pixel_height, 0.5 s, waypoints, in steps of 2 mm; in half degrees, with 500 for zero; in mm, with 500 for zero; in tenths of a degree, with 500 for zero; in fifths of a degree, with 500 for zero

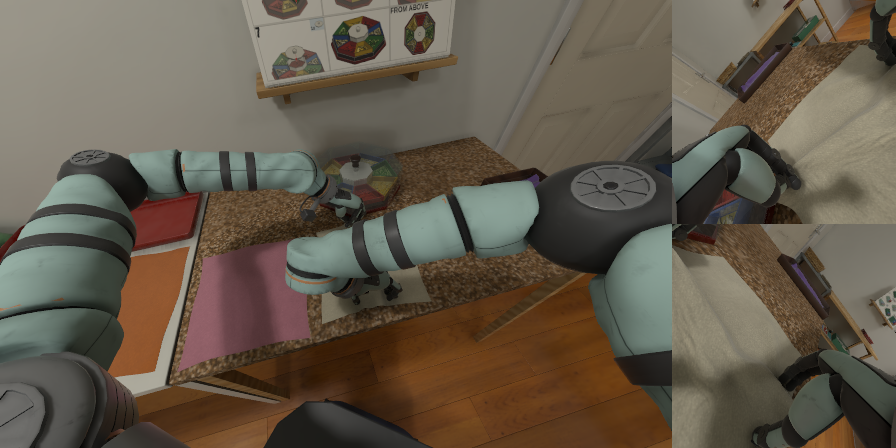R 40 453 192, 2 100 -6, 98 0 21, 53, tips 13 6 105, 18 72 105, 3 72 105. L 2 434 379, 0 100 0, -98 0 -21, 0, tips 9 -41 99, 16 -29 100, 4 -50 104. Base. Head 20 36. Camera 1265, -6 75 66, 100 8 0

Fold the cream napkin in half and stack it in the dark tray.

R371296405500500500447t502538491i499474495m500483497 L350223416t507483491i498511493m500508497 B500500500
